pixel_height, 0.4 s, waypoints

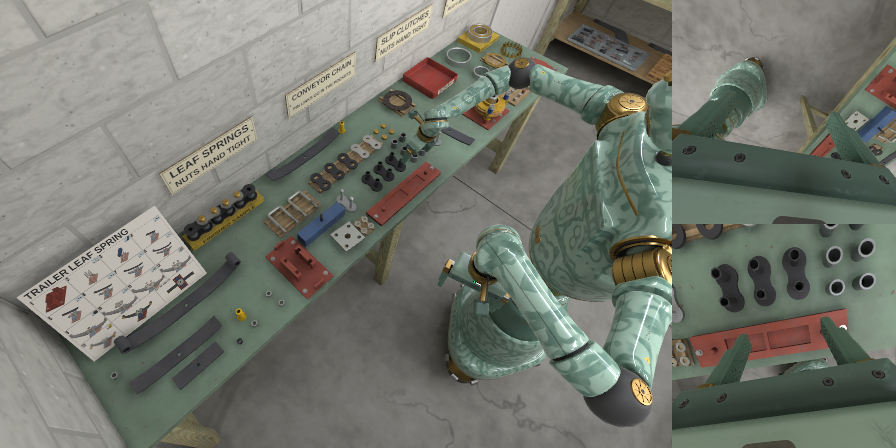R 285 1110 999, -19 97 18, 69 0 72, 84. L 296 840 338, 0 100 0, -86 0 50, 110. Base. Camera 1268, 0 85 53, 100 0 0

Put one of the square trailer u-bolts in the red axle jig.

R411152158 L466293428 B553543500
